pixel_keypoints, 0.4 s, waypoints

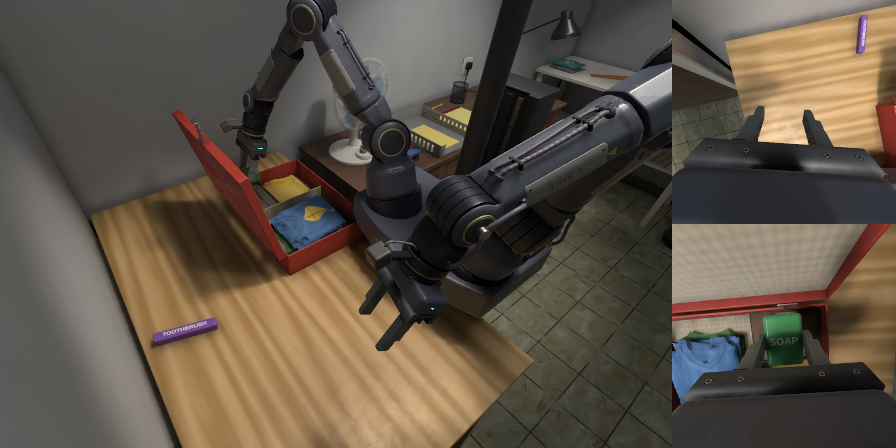R -284 -164 1159, -27 84 48, -60 -53 59, 52. L 61 154 558, -42 77 49, -33 -63 70, 55. Base. Camera 802, 2 -75 -66

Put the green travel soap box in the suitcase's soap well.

R417390529416447531407434525 L580566500 B500500500
